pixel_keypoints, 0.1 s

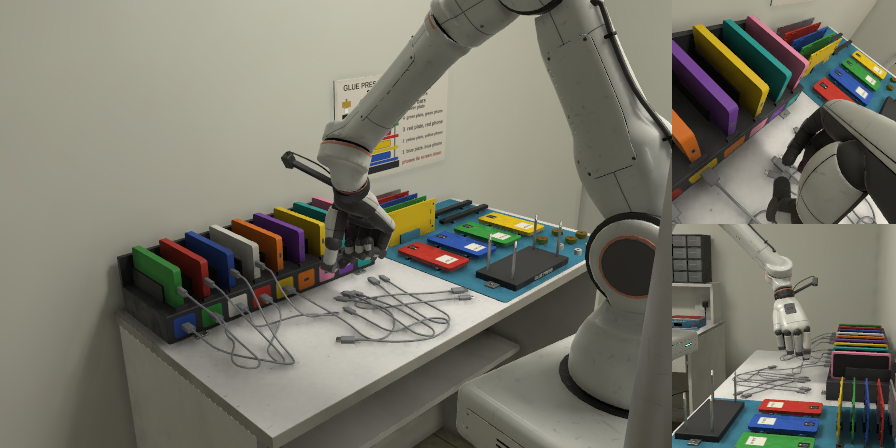R 4 92 1231, -23 94 26, 48 -13 87, 7, tips 24 47 155, 25 88 157, 9 62 105, -14 57 94, -30 55 85. Base. Camera 572, -2 -94 -34

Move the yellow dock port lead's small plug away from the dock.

R519496499509582511512576507t500500500i500500499m500500500r500500500l501500499 B500500500
